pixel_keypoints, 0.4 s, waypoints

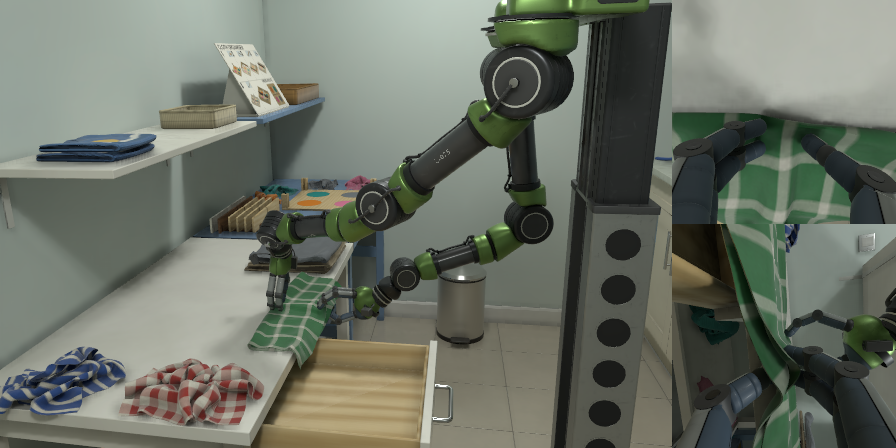R -36 221 1558, -100 10 0, -9 -96 -28, 0, tips 0 -6 142, 12 7 144, -12 6 144. L -152 208 1578, -7 95 30, 21 -28 94, 33, tips 0 26 145, 12 -25 146, -12 -25 146. Base. Camera 1451, -3 -96 -28

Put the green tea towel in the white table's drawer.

R530616500t500517491i500485493m500486493 L445552500445612492442617509t500485497i500513497m500513497 B500500500
